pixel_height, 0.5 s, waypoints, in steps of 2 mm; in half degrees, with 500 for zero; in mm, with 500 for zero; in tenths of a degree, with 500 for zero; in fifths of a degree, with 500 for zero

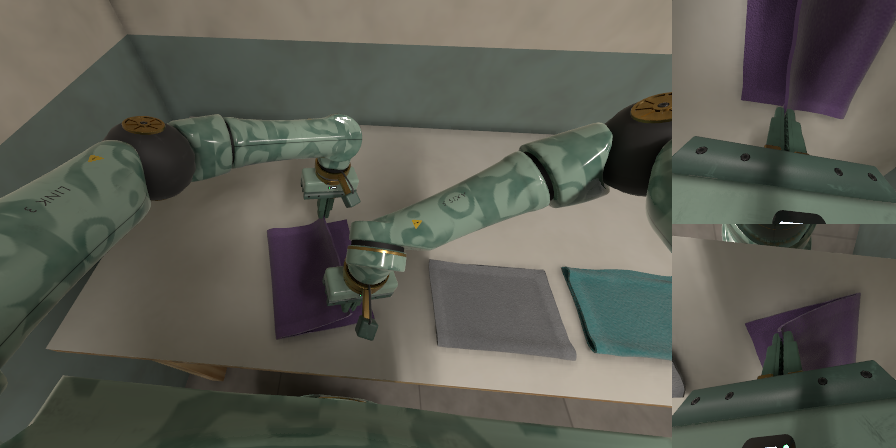R 24 532 184, -15 99 -4, -97 -15 -20, 3. L -29 530 404, -16 99 -5, -96 -17 -22, 2. Base. Head 5 55. Camera 1398, 0 82 57, 100 0 0

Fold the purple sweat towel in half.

R366307413501500499498 L339219414501501500499 B500500500
